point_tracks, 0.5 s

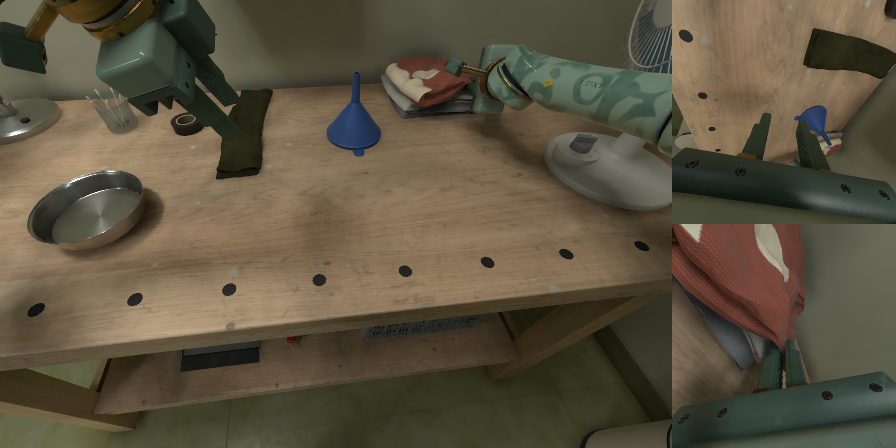R 300 -306 636, 9 -41 91, 3 -91 -41, 6. L -124 -127 331, 26 28 92, -10 -94 31, 34. Base. Head 0 50. Camera 1237, 0 -64 -77
0: (496.7, 79.5, 0.527)
1: (472.5, 87.8, 0.641)
2: (475.1, 74.5, 0.631)
10: (126.5, 8.2, 0.220)
11: (224.9, 90.7, 0.339)
12: (224.2, 130.1, 0.322)
base: (0.000, 0.000, 0.000)
head: (0.001, 0.873)

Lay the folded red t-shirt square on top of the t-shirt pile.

0: (487.0, 78.1, 0.515)
1: (468.2, 84.3, 0.627)
2: (471.1, 71.3, 0.616)
10: (126.5, 8.3, 0.220)
11: (224.9, 90.7, 0.339)
12: (224.2, 130.1, 0.322)
